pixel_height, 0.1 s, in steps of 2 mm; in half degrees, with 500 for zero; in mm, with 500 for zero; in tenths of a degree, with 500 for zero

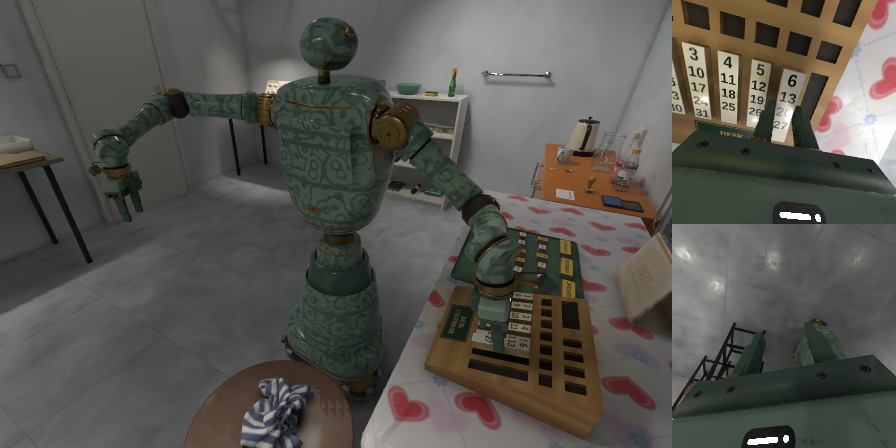R -631 445 890, 0 100 0, -1 0 100, 55. L 331 525 461, 24 96 -13, -50 1 -86, 24. Base. Camera 1369, 0 48 88, 100 1 0

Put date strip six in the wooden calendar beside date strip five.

R132212462 L498343417499500501490 B500500500
